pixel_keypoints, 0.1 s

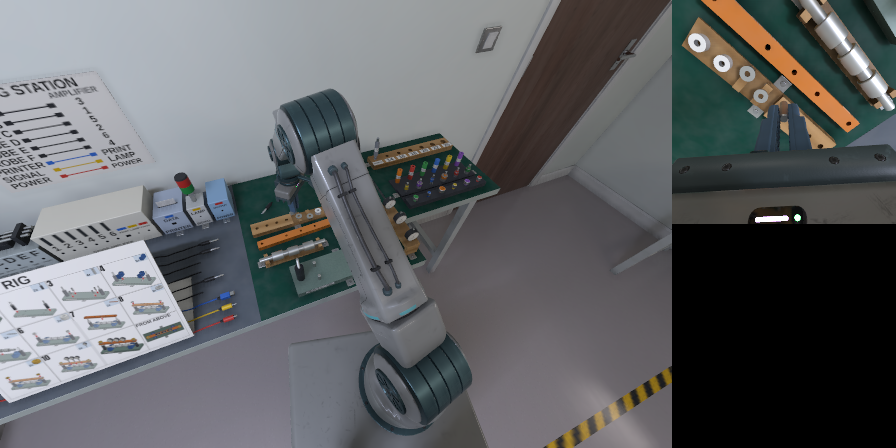R -138 -57 881, 0 62 78, -33 74 -59, 9. Base. Head -9 52. Camera 770, 0 -62 -78

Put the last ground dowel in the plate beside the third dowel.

R471445476474482476473488482 B500500500 E501500
